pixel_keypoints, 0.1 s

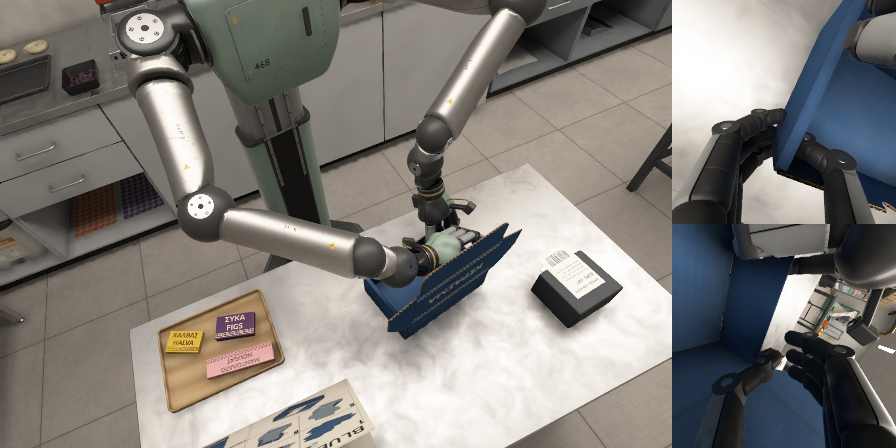R 299 52 867, 80 -12 59, 5 -96 -26, 4, tips 0 -12 145, 23 10 147, 0 10 147, -23 10 146. L 262 42 984, 30 77 57, -59 62 -52, 7, tips 0 10 143, 23 -6 143, 0 -15 145, -23 -12 145. Base. Camera 867, -11 -59 -80

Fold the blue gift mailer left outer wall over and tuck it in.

R599545503634538501635527503t500500500i500501500m500500500r500500500 L595467502601528503605521499t500484491i500508496m500512496r500501500 B500500500
